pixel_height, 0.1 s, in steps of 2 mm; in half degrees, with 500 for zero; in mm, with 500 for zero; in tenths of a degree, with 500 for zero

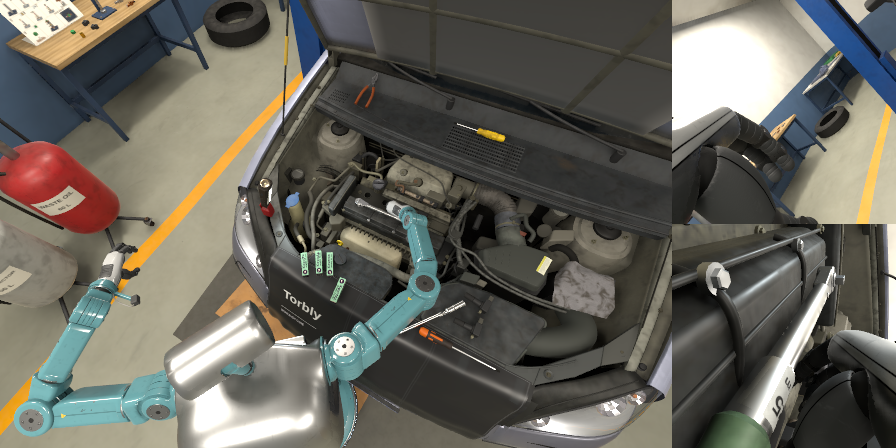R 199 1172 711, 39 71 59, -85 3 52, 48, tips 14 3 124, 16 90 126, 6 43 72. L -697 887 373, -9 87 49, 16 50 -85, 46, tips 15 -16 124, 21 -77 125, 4 -77 125. Base. Camera 2006, -6 88 48, 100 7 0

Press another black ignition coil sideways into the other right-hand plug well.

R400206417500500500499t500500500i500500500m500500503 L133259560500500500499t500500500i499499500m500500500 B500500500
